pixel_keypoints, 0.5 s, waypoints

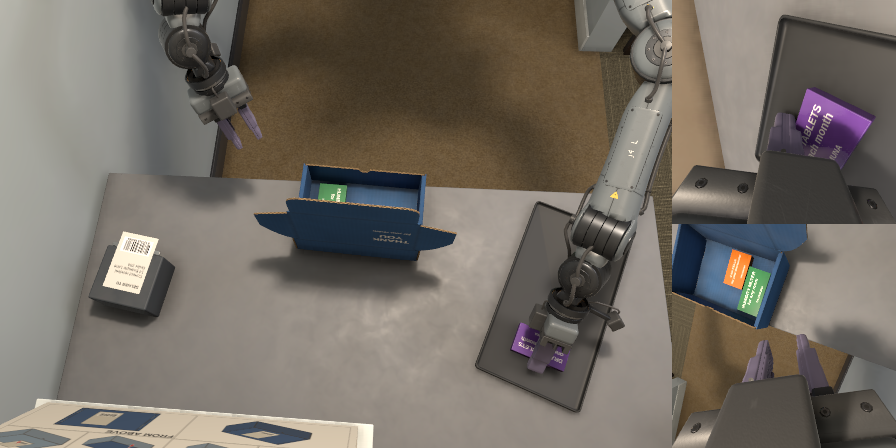R -164 -162 1020, 34 59 73, -89 45 5, 30. L 372 259 1033, -21 85 48, 31 -41 86, 0. Base. Camera 1903, -6 -34 -94

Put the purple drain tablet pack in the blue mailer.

R377291501 L735566526710638525710647526 B500500500
